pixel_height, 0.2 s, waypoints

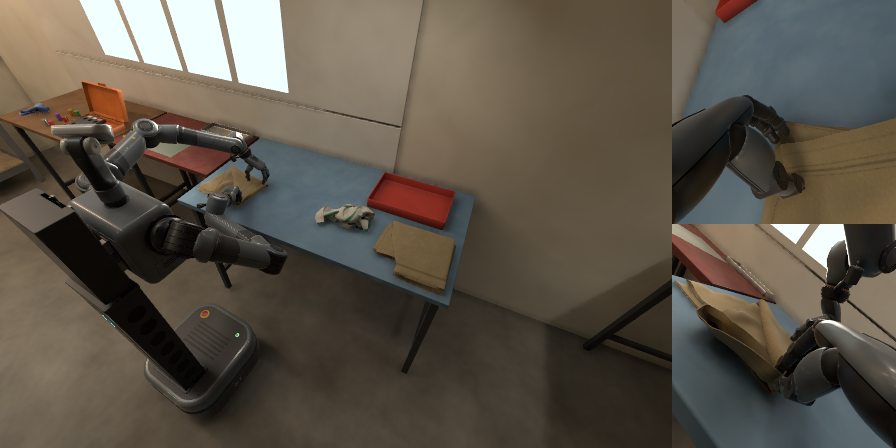R -472 918 1085, 2 91 40, 6 -40 91, 0, tips 16 38 123, 24 55 126, 6 53 126, -13 47 121. L -400 921 1258, -21 98 -2, -98 -21 -7, 56, tips 17 -10 123, 27 -83 125, 6 -82 124, -16 -83 121. Base. Camera 965, 1 70 71, 100 -1 0

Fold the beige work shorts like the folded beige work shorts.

R233200046t505529486i498480490m500487493r500500500 L255180037500500500501t500500500i500501500m500500501r499500500 B500500500
